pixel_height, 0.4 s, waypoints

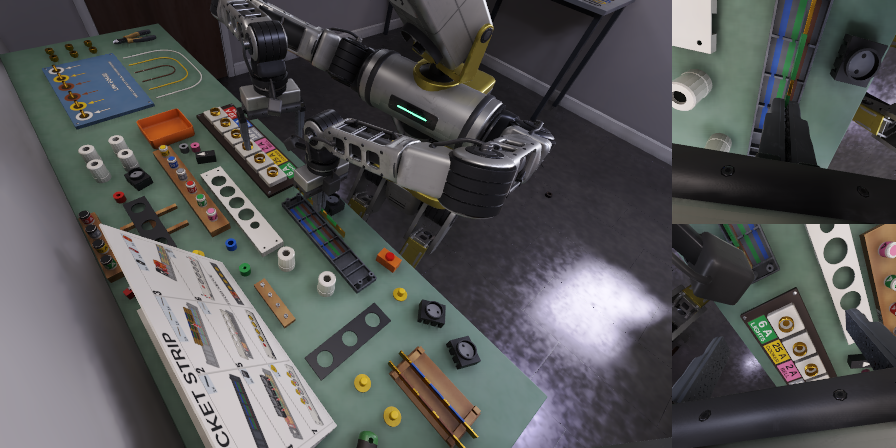R -97 490 617, 0 100 0, -90 0 -44, 110. L 14 592 514, 0 100 -1, 78 0 63, 2. Base. Camera 696, 7 79 61, 100 -9 0

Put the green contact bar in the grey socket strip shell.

R273136207500500500500 L317210079500501500498 B500500499
